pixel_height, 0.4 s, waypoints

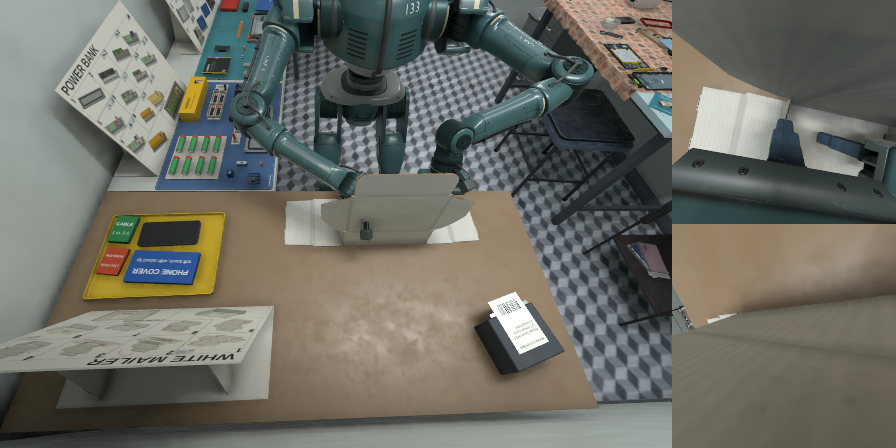R 185 710 428, 59 81 3, -80 59 -5, 0. L 275 643 420, 0 93 -37, -100 -2 -4, 0. Base. Camera 726, 3 86 51, 100 -4 0

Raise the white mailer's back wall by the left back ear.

R387211064495501510536 L431216075500500500501 B500500500
